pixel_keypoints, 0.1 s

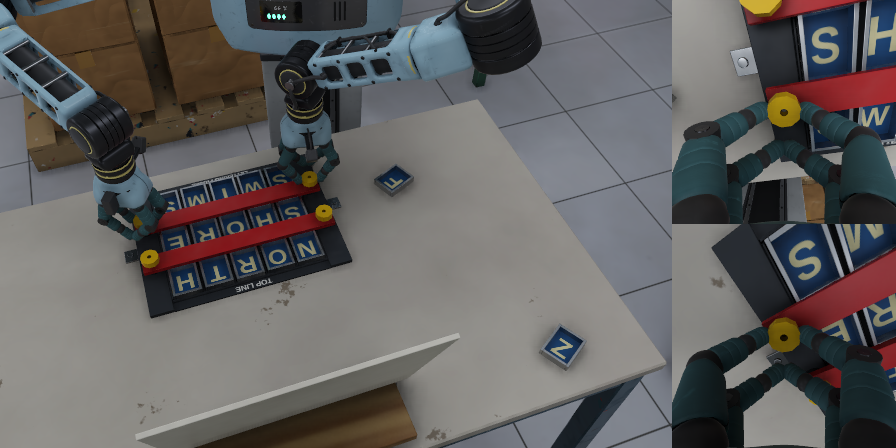R -328 4 1098, 0 63 78, 98 13 -11, 21, tips 18 -18 130, 19 19 131, -19 6 126, -19 -5 126. L -50 -98 1181, 0 62 78, -99 11 -9, 21, tips 19 18 130, 19 -19 130, -19 -5 126, -19 5 126. Base. Camera 900, 0 -63 -78

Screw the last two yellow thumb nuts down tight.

R286427499290501497318502501t500497500i500503500m500503500r500497500 L468342499458422496483413501t500503500i500496500m500497500r500503500 B500500500
